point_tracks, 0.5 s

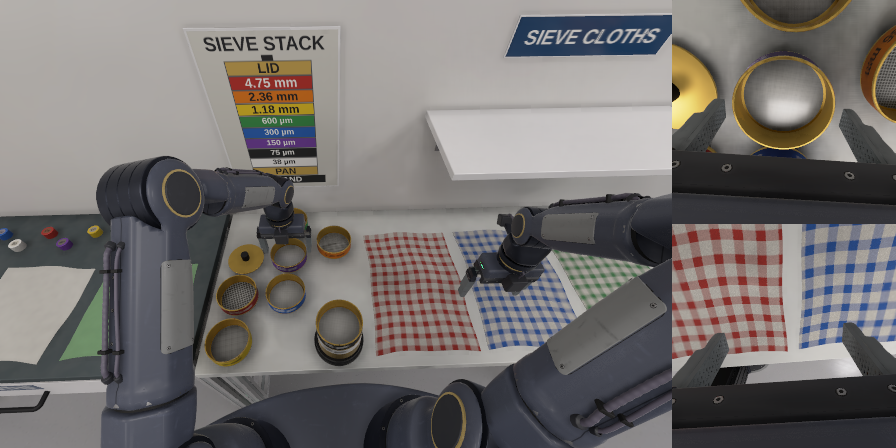R 347 149 680, 0 64 77, 100 -2 2, 110. L -137 67 847, 1 64 77, 100 -2 1, 110. Base. Head -6 50. Camera 751, 0 -64 -77
0: (512.2, 260.2, 0.588)
1: (459.7, 289.7, 0.679)
2: (516.5, 288.2, 0.681)
10: (280.3, 219.3, 0.755)
11: (309.6, 246.3, 0.848)
12: (263.5, 247.4, 0.846)
base: (0.000, 0.000, 0.000)
head: (-0.113, 0.873)

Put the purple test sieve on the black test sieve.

0: (512.2, 260.1, 0.588)
1: (459.7, 289.7, 0.679)
2: (516.5, 288.2, 0.681)
10: (282.6, 226.3, 0.778)
11: (310.5, 251.9, 0.871)
12: (265.6, 253.1, 0.868)
